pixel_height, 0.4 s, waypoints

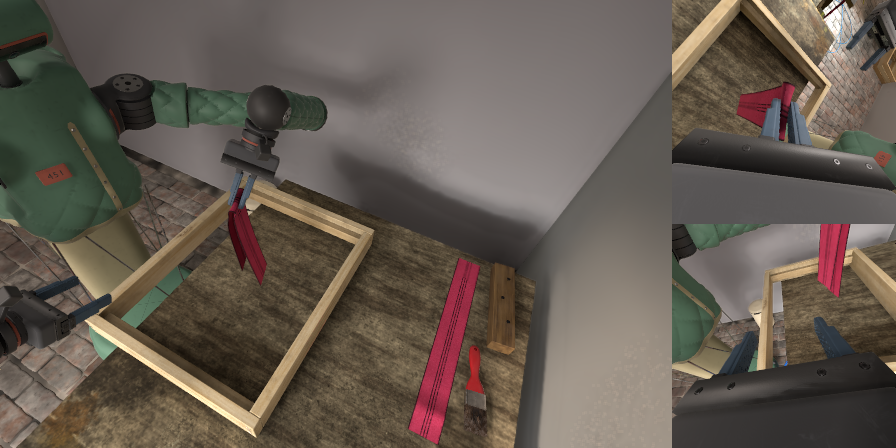R -449 625 367, 39 40 83, 90 0 -43, 80. L -179 533 550, -33 82 -48, -94 -34 7, 12. Camera 890, 5 73 68, 100 -7 0

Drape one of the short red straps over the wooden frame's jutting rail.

R087291265 L197191343497532510494
